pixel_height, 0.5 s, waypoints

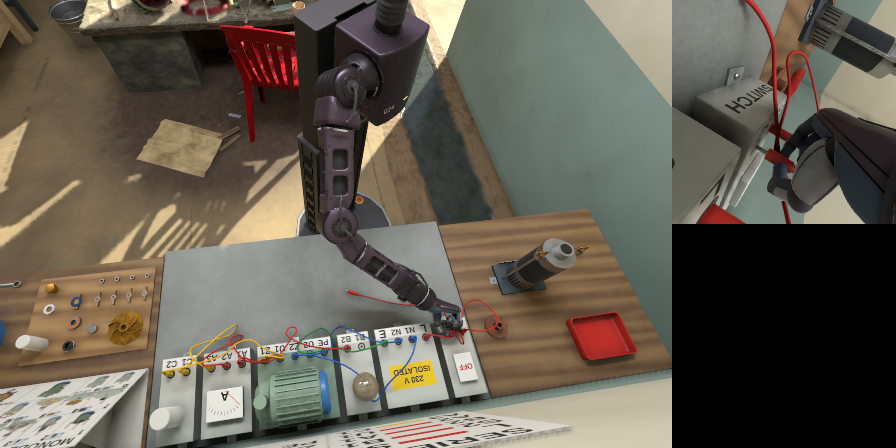R 359 940 141, 29 31 -91, 95 4 32, 1, tips 15 28 90, 16 45 92, 5 38 53, -9 36 47, -18 35 43. Base. Camera 1026, 3 89 46, 100 -3 0

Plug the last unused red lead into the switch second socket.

R451334079501500500499t503524481i507472474m500500501r500500500l500500500 B500500500
